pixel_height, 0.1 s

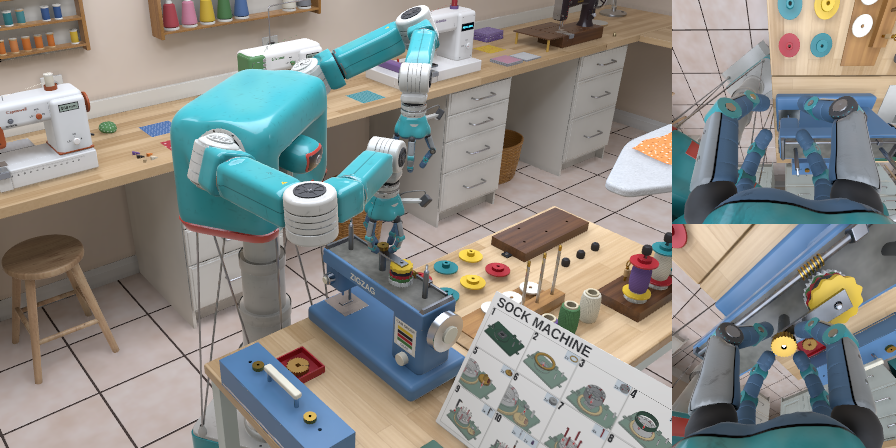R 103 781 1313, 0 100 0, -70 0 -72, 33, tips 0 -23 123, 23 0 123, 0 23 124, -23 0 123. L 182 696 1557, 1 100 0, 99 -1 -14, 41, tips 0 27 123, 28 0 124, 0 -27 123, -28 0 123. Base. Camera 1058, 0 49 87, 100 0 0

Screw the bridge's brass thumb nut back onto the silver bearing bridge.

R382243276500444500499t500500500i500500500m500500500r500500500 L410162362500500500501t500501500i500500500m500500500r500500500 B500500500
